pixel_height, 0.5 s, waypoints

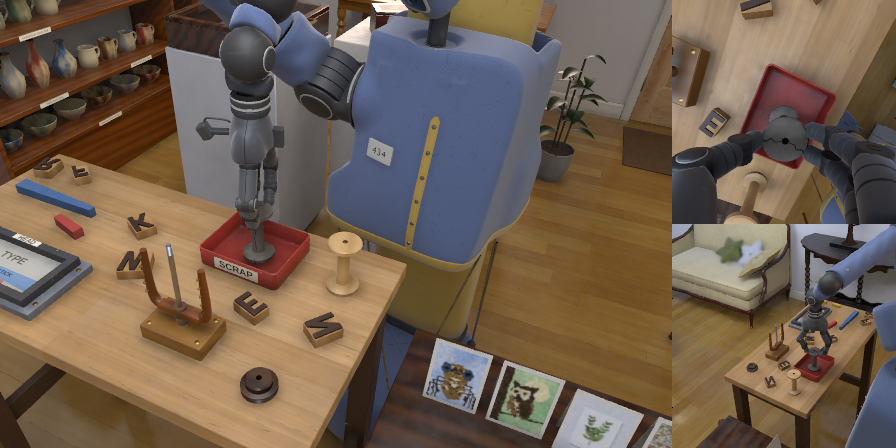R -114 531 750, 0 100 0, 8 0 100, 47, tips 0 -35 176, 15 35 178, -15 34 178. Base. Camera 646, 3 60 80, 100 -4 0

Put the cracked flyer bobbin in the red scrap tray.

R256208110500500500509t500495500i500505500m500505500 B500500500
